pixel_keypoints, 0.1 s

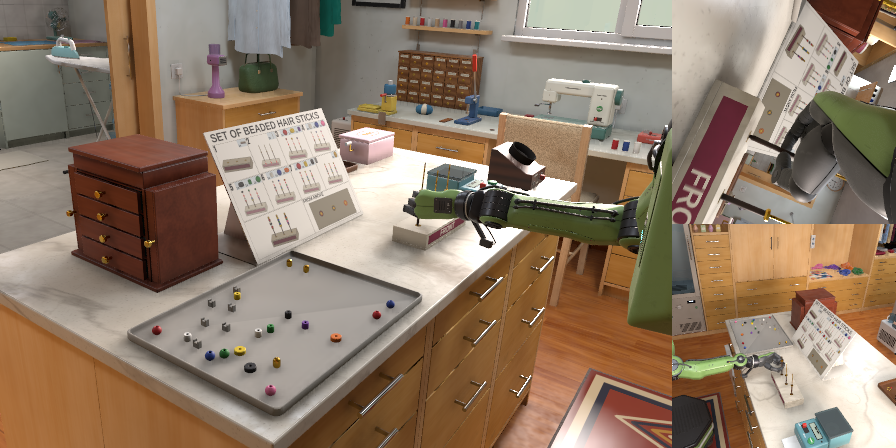R 193 -45 1424, -23 -15 96, -97 1 -23, 0, tips 19 37 106, 19 54 108, 6 44 65, -10 42 57. Base. Camera 551, 4 -93 -36

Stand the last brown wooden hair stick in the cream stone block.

R599482501585472501574473500t501504499i501496498m500500500r500500500
